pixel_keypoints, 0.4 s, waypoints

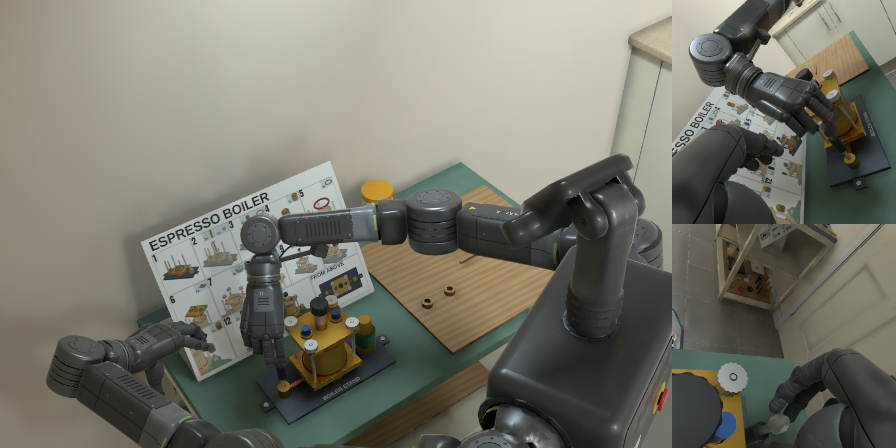R -106 231 1483, 6 75 66, -1 66 -75, 20, tips 15 29 125, 23 64 126, 6 64 125, -10 40 66, -22 39 60. L -257 246 1363, 24 57 79, -60 73 -34, 96, tips 15 12 123, 21 -106 124, 4 -106 125, -13 -107 122, -28 -104 102. Base. Camera 1281, -6 -75 -66

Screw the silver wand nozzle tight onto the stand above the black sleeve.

R434620500442678498441697503t500506500i500493500m500495500r500500500l500500500 L317670500323760499369679500 B500500500
